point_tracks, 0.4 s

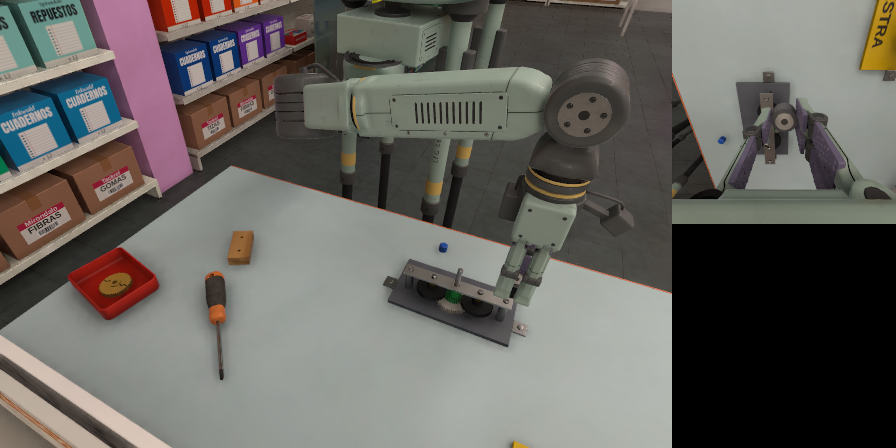R 244 75 532, 1 78 62, -45 56 -70, 29. Base. Camera 520, 0 -78 -63
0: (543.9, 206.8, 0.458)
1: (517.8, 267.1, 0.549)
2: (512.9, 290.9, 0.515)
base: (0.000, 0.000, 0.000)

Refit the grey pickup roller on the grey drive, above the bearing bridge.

0: (502.6, 182.9, 0.487)
1: (483.9, 244.2, 0.578)
2: (477.6, 263.7, 0.547)
